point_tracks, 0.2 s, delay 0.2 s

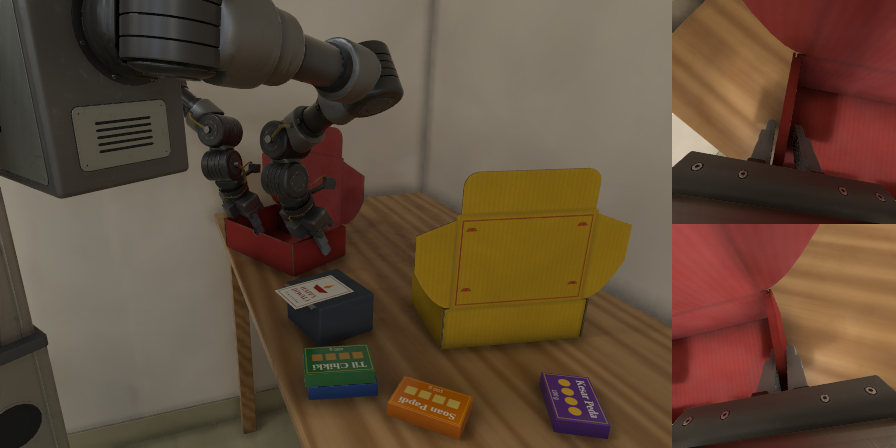R -31 54 1133, 35 69 63, 72 23 -65, 9. L -210 10 1293, 27 70 66, 71 32 -63, 24. Base. Camera 475, 0 -94 -34
0: (300.9, 209.4, 1.058)
1: (317.0, 245.0, 1.143)
2: (326.0, 248.3, 1.124)
10: (236.2, 192.4, 1.214)
11: (259.7, 229.4, 1.280)
12: (249.5, 224.0, 1.307)
base: (0.000, 0.000, 0.000)

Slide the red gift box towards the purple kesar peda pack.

0: (300.9, 209.7, 1.058)
1: (318.2, 245.9, 1.141)
2: (324.5, 248.3, 1.127)
10: (233.6, 187.1, 1.213)
11: (257.7, 222.4, 1.282)
12: (253.0, 220.5, 1.295)
